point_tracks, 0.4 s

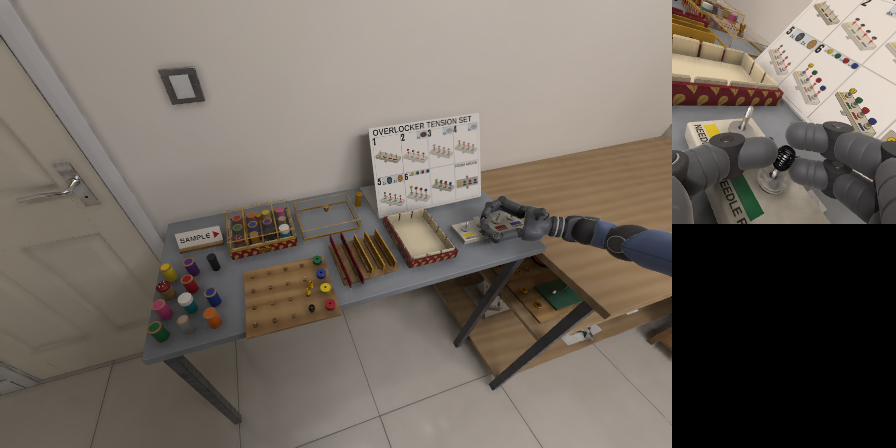R 467 -21 888, -86 -15 49, 36 -85 38, 6, tips 0 -16 158, 15 10 159, -15 15 160. Base. Head 4 43. Camera 654, -1 -73 -69
0: (525.1, 222.1, 0.829)
1: (479.7, 220.1, 0.883)
2: (481.0, 213.1, 0.893)
3: (0.000, -0.016, 0.158)
4: (0.015, 0.010, 0.159)
5: (-0.015, 0.015, 0.160)
base: (0.000, 0.000, 0.000)
head: (0.073, 0.755)

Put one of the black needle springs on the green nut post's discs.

0: (524.9, 222.7, 0.831)
1: (479.7, 220.2, 0.885)
2: (480.9, 214.2, 0.894)
3: (0.000, -0.015, 0.157)
5: (-0.015, 0.011, 0.158)
head: (0.072, 0.754)
